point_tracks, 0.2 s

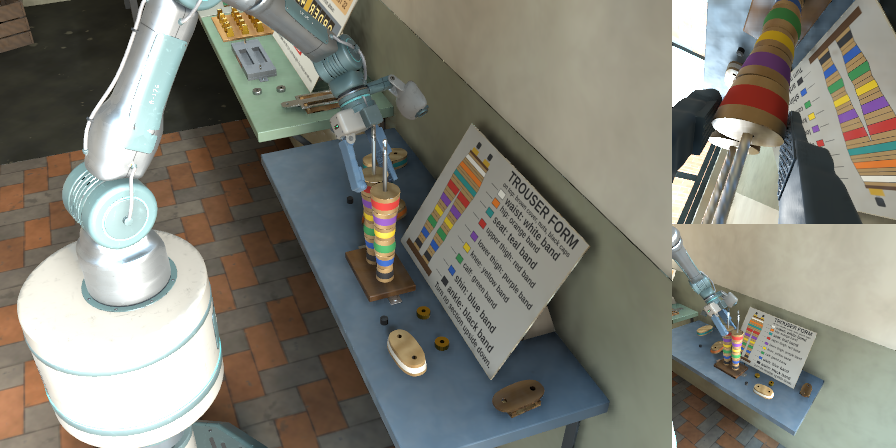R 100 -91 1482, 39 92 -1, 84 -35 42, 55. Base. Camera 1041, -4 -80 -60
0: (362.3, 118.9, 1.483)
1: (370.8, 182.4, 1.466)
2: (402.3, 169.6, 1.497)
base: (0.000, 0.000, 0.000)

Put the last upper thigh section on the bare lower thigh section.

0: (362.2, 119.0, 1.482)
1: (367.7, 183.9, 1.463)
2: (405.5, 168.3, 1.500)
